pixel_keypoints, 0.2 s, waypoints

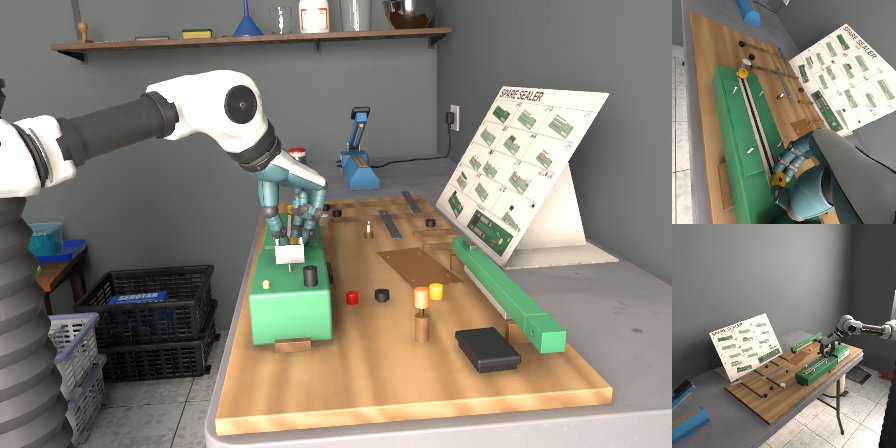R -63 20 779, 4 96 27, 68 -23 70, 10, tips 15 35 124, 24 60 125, 7 59 125, -10 42 56, -22 41 51. Base. Camera 315, -5 -96 -27

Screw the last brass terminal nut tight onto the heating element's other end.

R449394502447521511460518492t505530486i497485494m499486494r500500500l500499501 B500500500
